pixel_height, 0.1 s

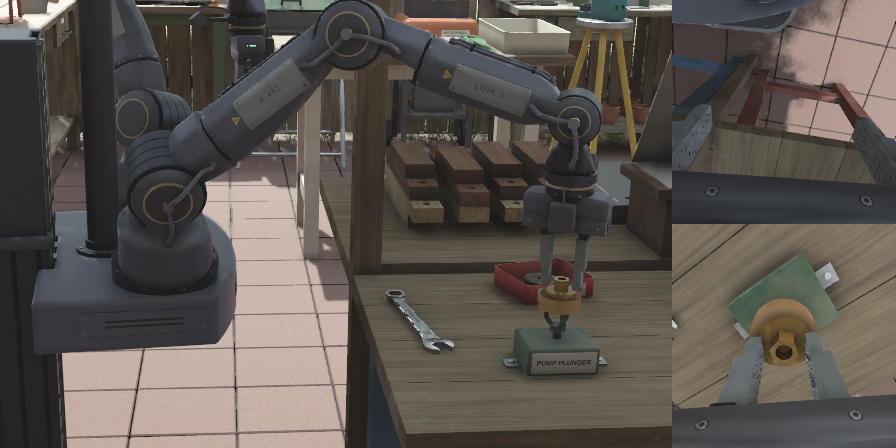R 317 501 1412, 0 100 0, 92 0 -39, 32. L -149 364 1929, 0 100 0, -20 0 98, 110. Base. Camera 629, 1 29 96, 100 -2 0

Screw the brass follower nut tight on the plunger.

R561277128500442500500 L247101264 B500500500
